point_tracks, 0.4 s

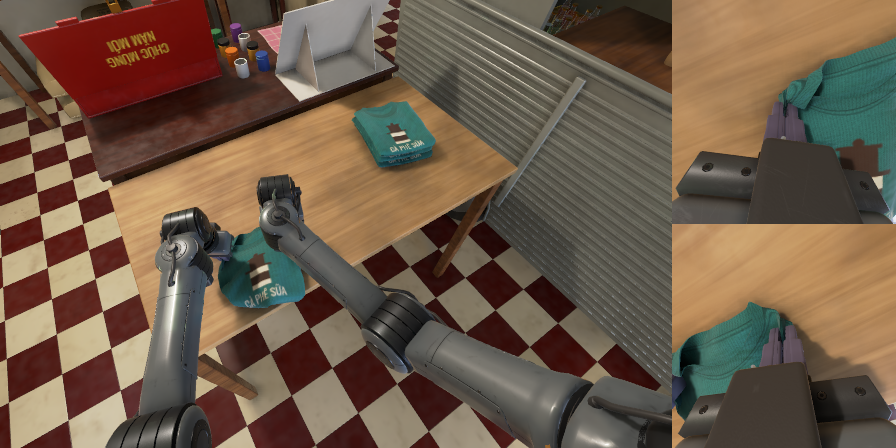R -133 13 842, -6 36 93, 97 -20 14, 6. L -282 77 802, 0 33 94, 100 0 0, 4. Base. Head -32 56. Camera 1507, 0 -56 -83
0: (280.3, 209.6, 0.731)
1: (279.7, 229.0, 0.840)
2: (289.6, 226.9, 0.844)
10: (203.9, 240.2, 0.689)
11: (227.3, 253.5, 0.802)
12: (217.7, 253.5, 0.802)
base: (0.000, 0.000, 0.000)
head: (-0.560, 0.976)

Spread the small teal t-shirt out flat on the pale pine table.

0: (280.6, 210.5, 0.723)
1: (279.5, 228.3, 0.834)
2: (289.9, 226.0, 0.839)
10: (202.0, 241.6, 0.679)
11: (224.6, 252.7, 0.794)
12: (216.1, 253.0, 0.794)
